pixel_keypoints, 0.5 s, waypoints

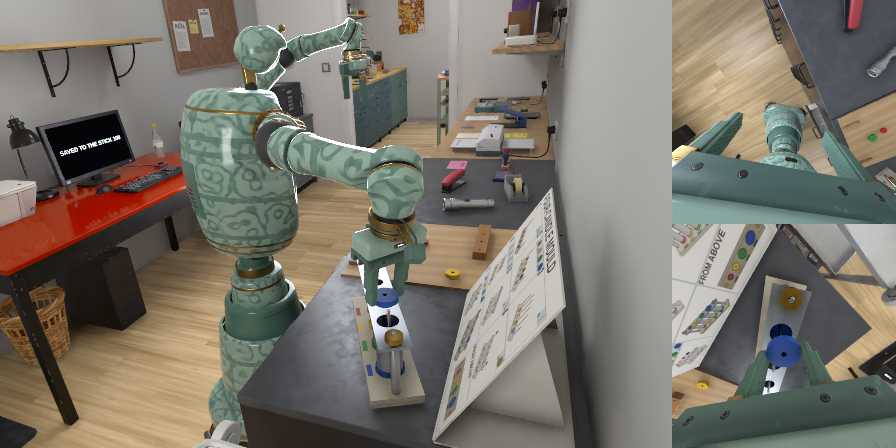R 81 113 745, -1 86 51, -87 24 -43, 45. L 66 -448 1585, 8 92 38, 44 31 -84, 110. Base. Camera 569, -8 -92 -38

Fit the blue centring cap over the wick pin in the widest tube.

R556521508564603504537619510 L515255500 B500500500
